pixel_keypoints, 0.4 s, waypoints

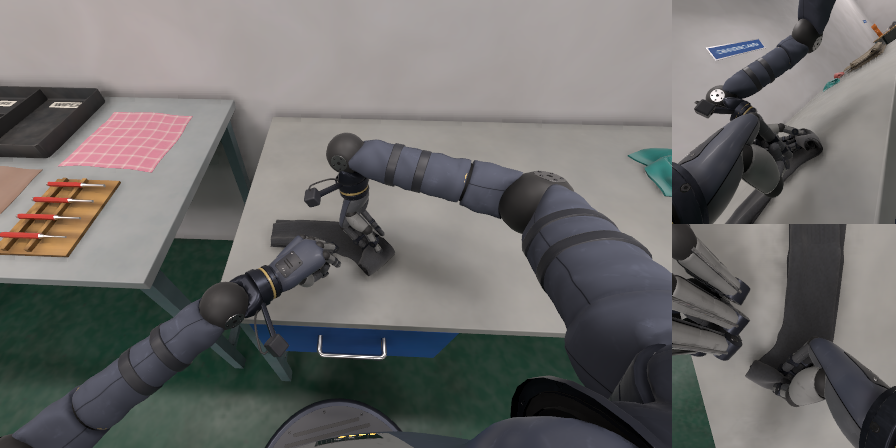R 82 53 642, 60 79 12, -42 19 88, 3, tips 15 34 125, 21 52 126, 4 52 125, -13 47 122, -28 49 109. L -2 81 588, 53 13 84, -58 78 24, 0, tips 21 -44 80, 17 -48 125, 6 -43 74, -10 -40 66, -22 -38 60. Base. Head -12 52. Camera 1375, 0 -62 -79

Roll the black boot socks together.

R503470502538535506534536497t501518494i499491496m500495498r500500500l500500500 L464556500t500499500i500500500m500500500r500500500l499500501 B500500500 E500500
